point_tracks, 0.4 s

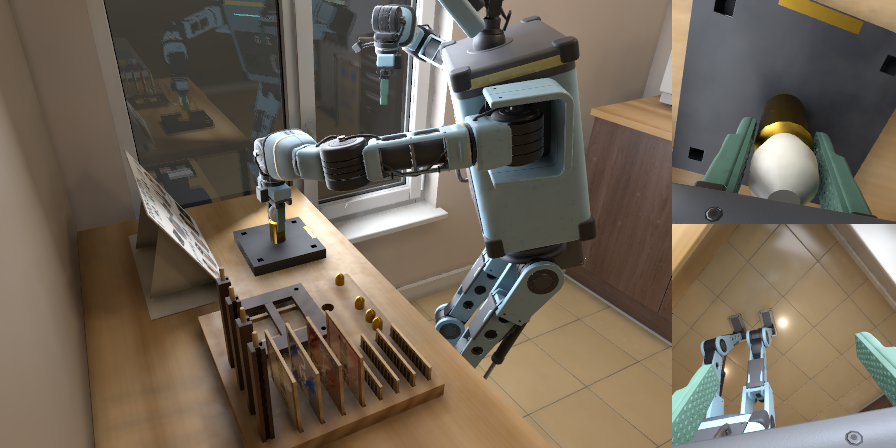R 144 -383 1508, 1 87 49, 11 -49 87, 110. L -160 -3 1379, 0 87 49, 51 42 -75, 45. Base. Camera 757, -1 -87 -49
0: (385.2, 51.6, 1.449)
1: (383.2, 99.8, 1.452)
2: (384.2, 87.9, 1.564)
10: (272.9, 181.3, 1.321)
11: (280.8, 226.8, 1.355)
12: (270.8, 216.8, 1.404)
base: (0.000, 0.000, 0.000)

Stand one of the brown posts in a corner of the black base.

0: (385.2, 51.6, 1.449)
1: (383.2, 99.8, 1.452)
2: (384.3, 88.0, 1.564)
10: (272.7, 178.4, 1.317)
11: (281.8, 225.2, 1.346)
12: (269.5, 213.3, 1.405)
